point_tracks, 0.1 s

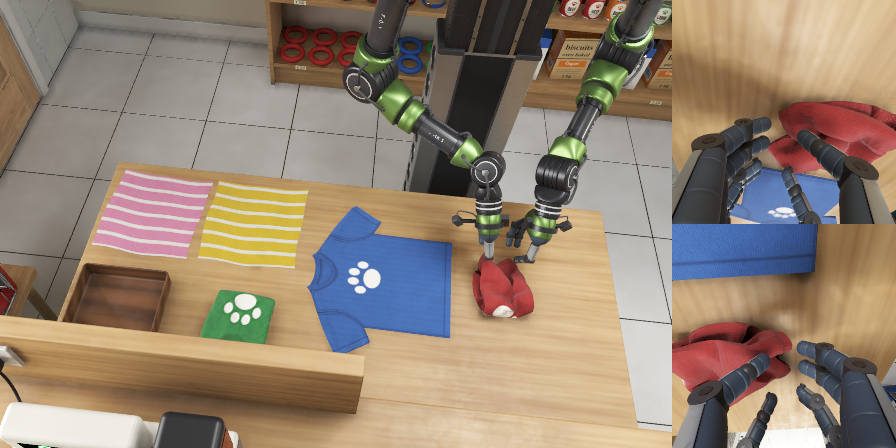R 379 59 1534, 17 56 81, 8 -83 56, 29, tips 0 -23 145, 12 22 146, -12 22 146. L 451 66 1531, -24 55 80, 6 83 -55, 28, tips 0 23 146, 12 -22 147, -12 -22 146. Base. Camera 1356, 4 -56 -83
0: (487.7, 219.3, 1.437)
1: (486.9, 254.8, 1.520)
2: (485.8, 238.2, 1.547)
3: (0.000, -0.023, 0.145)
4: (0.012, 0.022, 0.146)
5: (-0.012, 0.022, 0.146)
10: (540.0, 223.0, 1.435)
11: (517.6, 257.7, 1.518)
12: (513.3, 241.2, 1.544)
13: (0.000, 0.023, 0.146)
14: (0.012, -0.022, 0.147)
15: (-0.012, -0.022, 0.146)
base: (0.000, 0.000, 0.000)

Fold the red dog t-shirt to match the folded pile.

0: (486.1, 223.1, 1.449)
1: (485.4, 258.1, 1.533)
2: (484.3, 241.4, 1.560)
3: (0.000, -0.024, 0.145)
5: (-0.012, 0.023, 0.146)
10: (537.8, 226.5, 1.449)
11: (515.6, 260.8, 1.531)
12: (511.5, 244.3, 1.558)
14: (0.012, -0.023, 0.147)
15: (-0.012, -0.023, 0.147)
